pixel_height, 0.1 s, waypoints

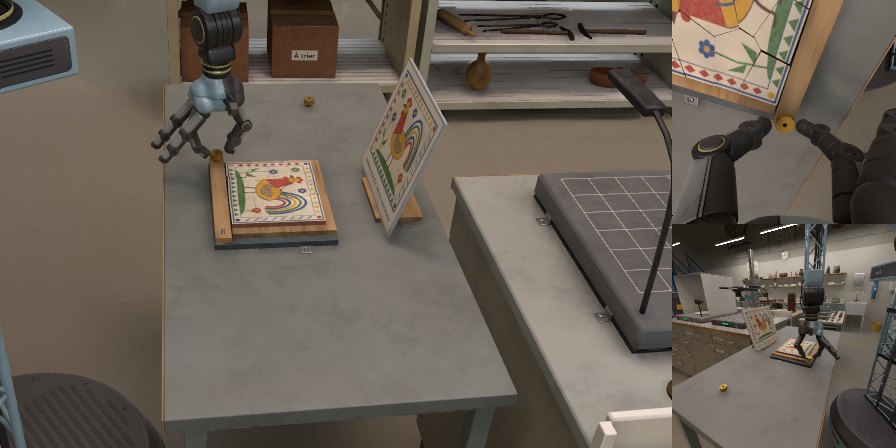R -193 946 1592, 0 100 0, -91 0 -42, 33, tips 0 -29 176, 30 125 157, 0 27 178, -30 125 157. Base. Camera 1013, 4 58 81, 100 -7 0

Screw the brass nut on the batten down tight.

R216145068500500500488t500506500i500502498m500494500r500502498 B500500500
